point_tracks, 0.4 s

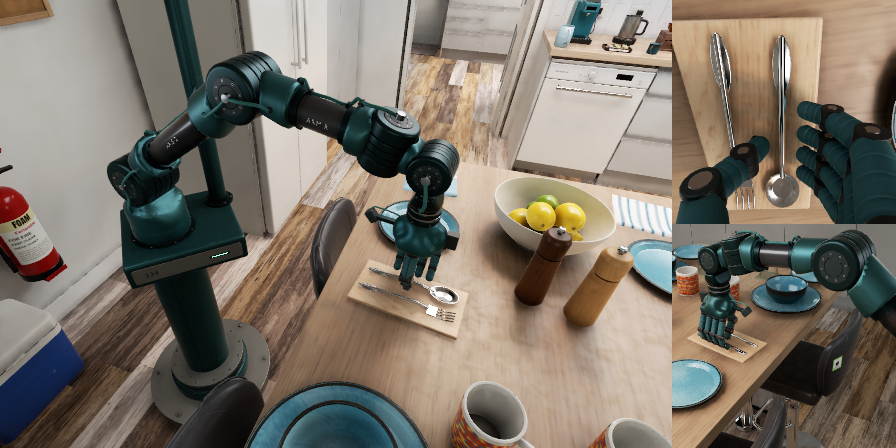R 152 103 754, -2 78 62, 44 -55 71, 24, tips 0 -23 145, 35 19 147, 12 19 147, -12 19 147, -35 19 147. Camera 583, 2 -78 -62
0: (419.5, 227.9, 0.679)
1: (406.8, 280.8, 0.738)
2: (413.2, 266.8, 0.769)
3: (0.000, -0.023, 0.145)
4: (0.035, 0.019, 0.147)
5: (0.012, 0.019, 0.147)
6: (-0.012, 0.019, 0.147)
7: (-0.035, 0.019, 0.147)

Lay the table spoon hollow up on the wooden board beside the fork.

0: (411.5, 195.4, 0.647)
1: (398.9, 253.6, 0.706)
2: (406.0, 239.9, 0.738)
5: (0.012, 0.020, 0.147)
6: (-0.012, 0.020, 0.146)
7: (-0.035, 0.020, 0.146)
